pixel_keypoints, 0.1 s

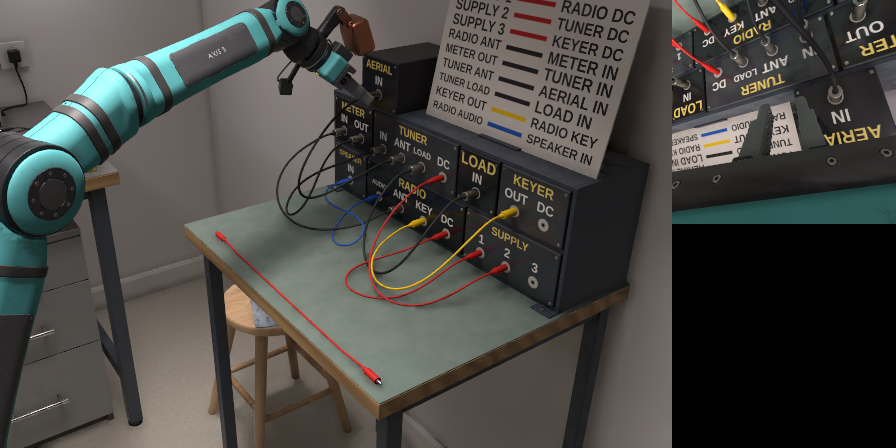R 52 -250 1388, 68 48 56, -38 -41 82, 26. Camera 688, -1 -89 -45

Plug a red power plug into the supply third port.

R479285474529352462523340465
